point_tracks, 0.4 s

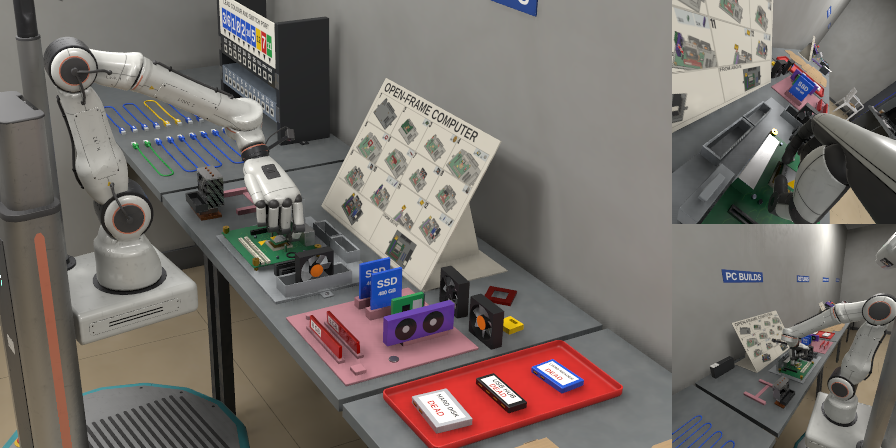R -120 35 2421, 2 92 39, 52 32 -79, 11, tips 25 43 155, 26 87 158, 9 64 89, -15 61 79, -31 59 72. Base. Camera 1888, 0 -91 -42
0: (280.9, 189.5, 2.374)
1: (279.8, 235.7, 2.433)
2: (286.4, 240.3, 2.409)
3: (0.025, 0.043, 0.155)
4: (0.026, 0.087, 0.158)
5: (0.009, 0.064, 0.089)
6: (-0.015, 0.061, 0.079)
7: (-0.031, 0.059, 0.072)
base: (0.000, 0.000, 0.000)

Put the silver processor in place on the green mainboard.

0: (280.2, 190.4, 2.375)
1: (280.3, 237.4, 2.430)
2: (284.5, 240.3, 2.414)
3: (0.026, 0.061, 0.147)
4: (0.029, 0.068, 0.148)
6: (-0.014, 0.061, 0.079)
7: (-0.030, 0.059, 0.073)
